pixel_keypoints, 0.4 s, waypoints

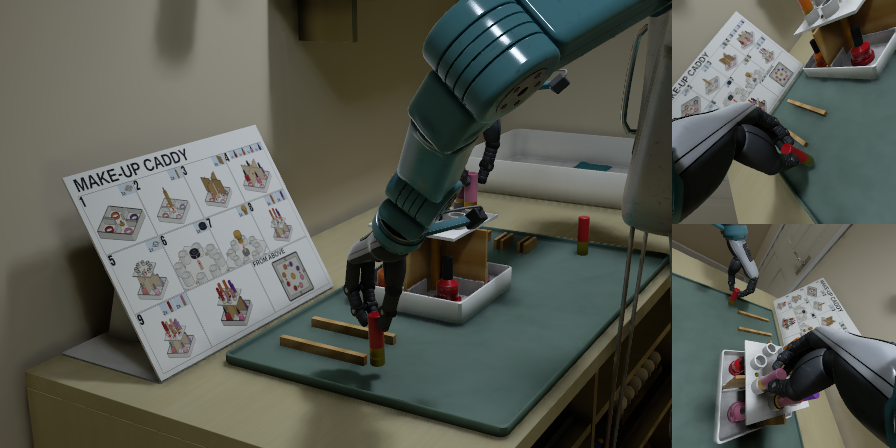R 208 -75 1482, 2 96 28, -96 10 -28, 15, tips 16 31 125, 25 60 126, 7 60 126. L 53 121 1248, 2 96 29, 60 22 -77, 14, tips 15 -34 125, 23 -63 125, 7 -63 126. Base. Camera 562, -2 -96 -28

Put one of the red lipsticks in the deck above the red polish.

R635316501647429502620433500t500494500i500507500m500507500 L556376530560511533552505526t500493498i500503499m499504498
